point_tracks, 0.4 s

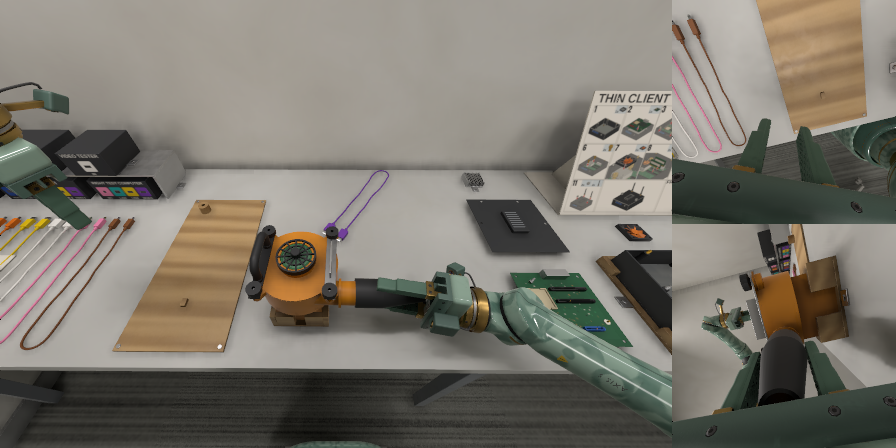R 78 117 419, -98 -13 14, 1 68 73, 47. L -397 -13 375, 1 67 74, 88 35 -33, 30. Base. Head 0 48. Camera 1292, 0 -67 -74
0: (457.0, 305.5, 0.402)
1: (384.2, 282.6, 0.395)
2: (379.3, 301.7, 0.444)
10: (-13.1, 140.7, 0.286)
11: (79.1, 220.0, 0.367)
12: (61.3, 208.5, 0.383)
base: (0.000, 0.000, 0.000)
head: (-0.001, 0.836)

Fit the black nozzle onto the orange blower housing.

0: (451.2, 305.1, 0.402)
1: (378.1, 283.6, 0.398)
2: (374.4, 300.1, 0.441)
10: (-13.3, 140.7, 0.286)
11: (78.9, 220.0, 0.367)
12: (61.1, 208.5, 0.383)
